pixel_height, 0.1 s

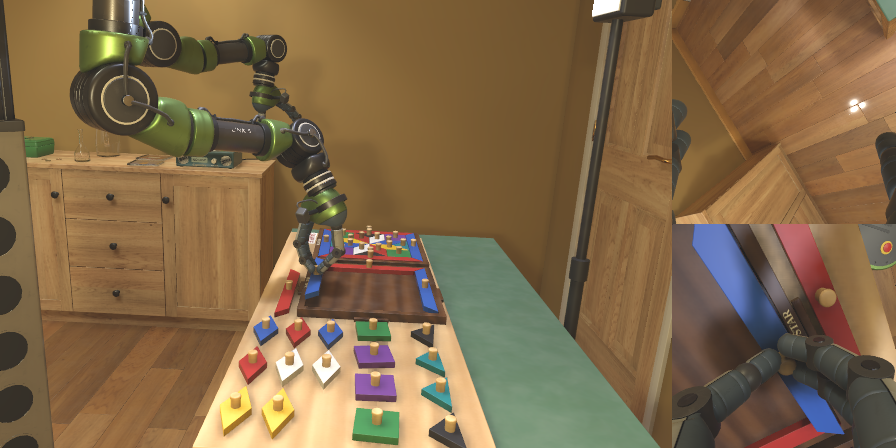R -24 359 1051, -10 99 4, -90 -10 43, 2, tips 0 -11 145, 12 5 145, -12 13 147. L -153 171 1658, 33 88 34, -61 48 -63, 126, tips 0 75 145, 12 -74 147, -12 -74 147. Base. Camera 427, 1 25 97, 100 -4 0

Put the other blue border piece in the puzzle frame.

R316264067502500501498t500504499i500501501m500494498 L280132255500500500500 B500500500
